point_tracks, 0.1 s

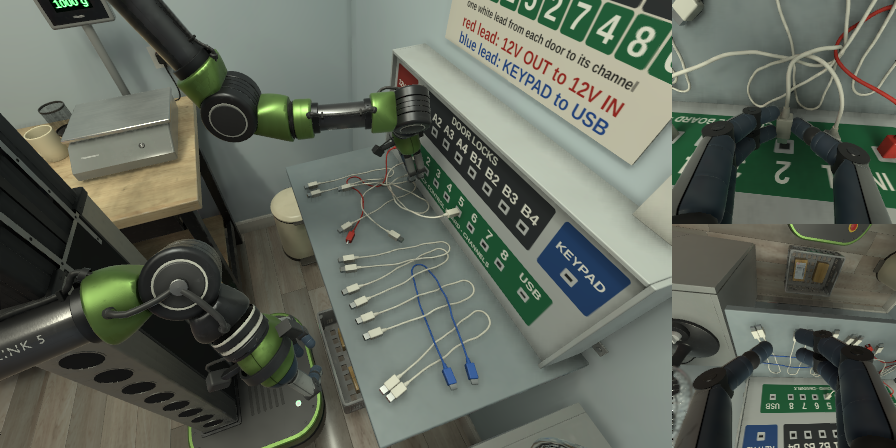R -42 201 476, 36 45 82, -50 -65 58, 23, tips 0 -21 146, 12 20 147, -12 20 147. L 199 -135 837, 30 61 73, -23 -70 68, 11, tips 0 14 144, 12 -13 146, -12 -14 146. Base. Camera 657, -5 -64 -76
0: (262.9, 347.0, 0.378)
1: (313.7, 370.8, 0.464)
2: (300.8, 345.0, 0.489)
3: (0.000, -0.021, 0.146)
4: (0.012, 0.020, 0.147)
5: (-0.012, 0.020, 0.147)
10: (404.1, 134.2, 0.749)
11: (408.5, 168.2, 0.847)
12: (413.1, 175.0, 0.826)
13: (0.000, 0.014, 0.144)
14: (0.012, -0.013, 0.146)
15: (-0.012, -0.014, 0.146)
base: (0.000, 0.000, 0.000)

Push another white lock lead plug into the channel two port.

0: (261.9, 347.0, 0.378)
1: (313.1, 370.8, 0.464)
2: (300.2, 344.8, 0.489)
10: (405.0, 133.4, 0.748)
11: (410.0, 168.7, 0.843)
12: (413.0, 173.2, 0.829)
13: (0.000, 0.001, 0.139)
14: (0.012, 0.000, 0.140)
15: (-0.012, -0.002, 0.141)
